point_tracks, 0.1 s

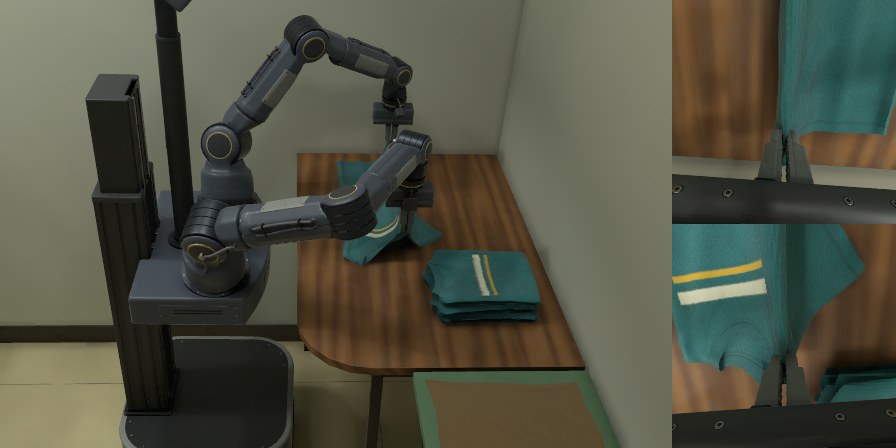R 170 9 1891, -3 83 56, 100 1 3, 4. L 157 -233 2243, -4 80 60, -100 -1 -4, 4. Base. Camera 1163, 3 -82 -57
0: (408.7, 184.4, 1.823)
1: (399.7, 226.5, 1.891)
2: (409.7, 226.6, 1.891)
10: (392.6, 104.9, 2.172)
11: (385.1, 142.0, 2.243)
12: (393.4, 142.1, 2.244)
base: (0.000, 0.000, 0.000)

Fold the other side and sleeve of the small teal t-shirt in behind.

0: (402.4, 175.8, 1.809)
1: (393.3, 218.5, 1.876)
2: (403.9, 218.6, 1.877)
10: (387.2, 97.2, 2.158)
11: (379.5, 134.7, 2.229)
12: (388.4, 134.8, 2.230)
